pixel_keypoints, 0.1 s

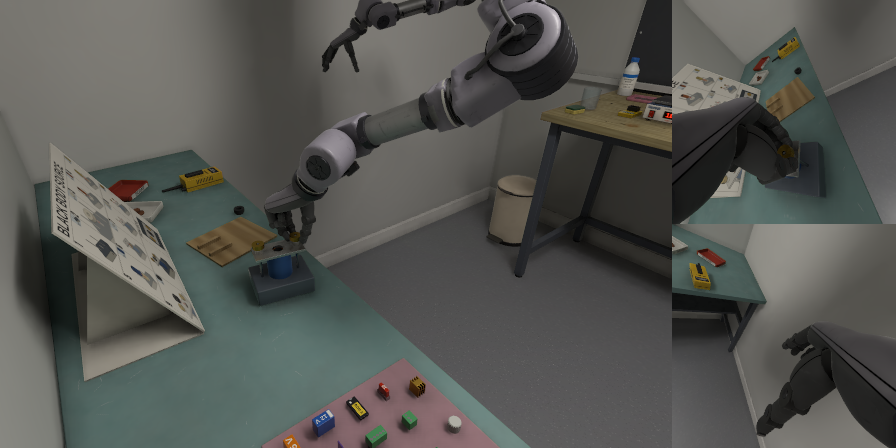R 18 -563 1484, 2 86 51, -97 -11 23, 96, tips 15 -12 123, 26 105 124, 5 106 125, -16 106 122, -40 102 103. L -82 22 838, 2 86 50, 78 30 -55, 15, tips 17 -30 124, 22 -60 125, 5 -60 125, -12 -42 56, -28 -39 51. Base. Camera 564, -2 -86 -51

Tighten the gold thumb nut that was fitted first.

R503213500 L454436498462518503456513496t499479493i499509497m500513494r500500500l500500500 B500500500
